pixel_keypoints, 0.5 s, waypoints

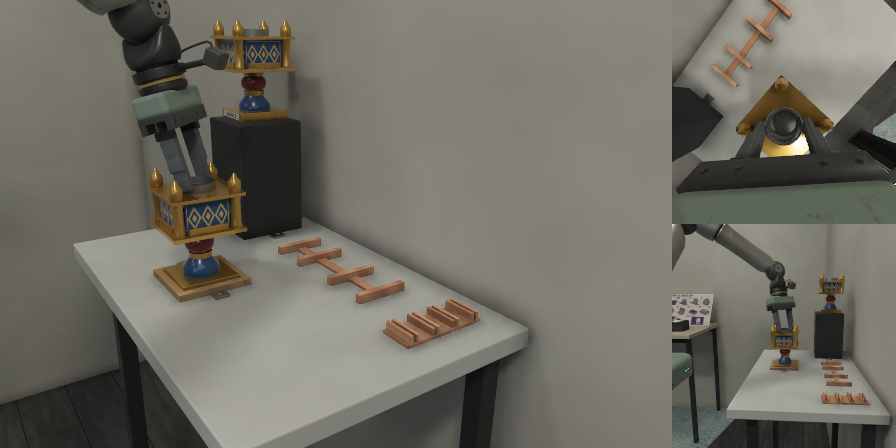R -198 -65 809, 25 93 27, -17 32 -93, 53. Base. Camera 357, 1 -95 -32

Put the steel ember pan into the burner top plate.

R330299499369416505345438493 B500500500
